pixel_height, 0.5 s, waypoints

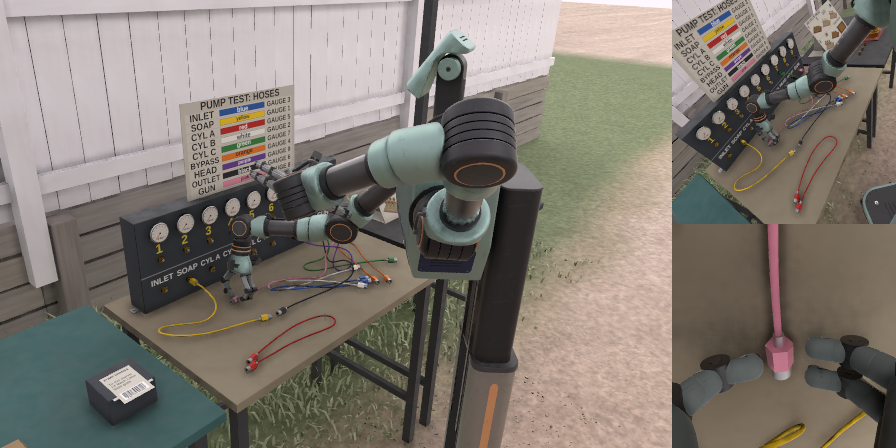R -284 968 1529, -9 97 -24, 79 -7 -61, 28, tips 0 -23 129, 12 22 131, -12 22 130. L -56 428 1091, -2 34 94, 91 40 -13, 126, tips 0 102 126, 12 -103 129, -12 -103 129. Base. Camera 981, 1 42 91, 100 -3 0

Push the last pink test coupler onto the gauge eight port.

R236301002500500500501t500500500i500500500m500500500 L301191553t500500500i500500500m500500500 B500500500
